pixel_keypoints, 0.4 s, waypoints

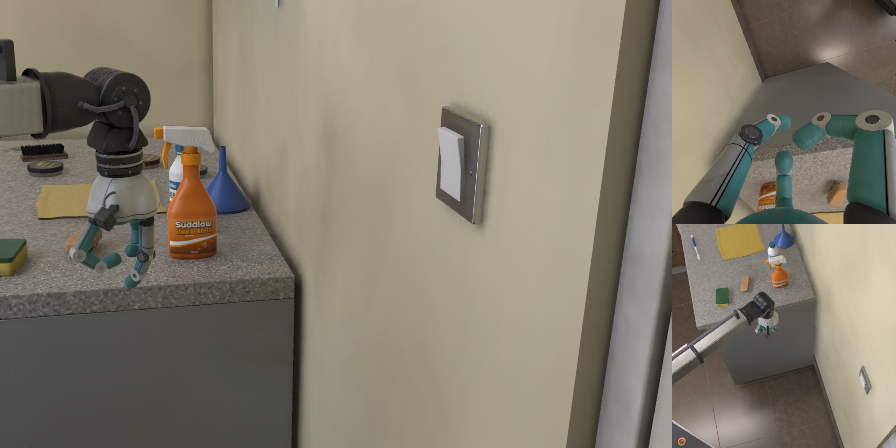R -278 73 1144, 0 94 33, -86 -17 48, 9, tips 0 1 146, 16 9 109, -16 9 108. Camera 1414, 3 -95 -31

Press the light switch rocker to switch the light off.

R283480371341597392324591402t500499500i500500500m500500500
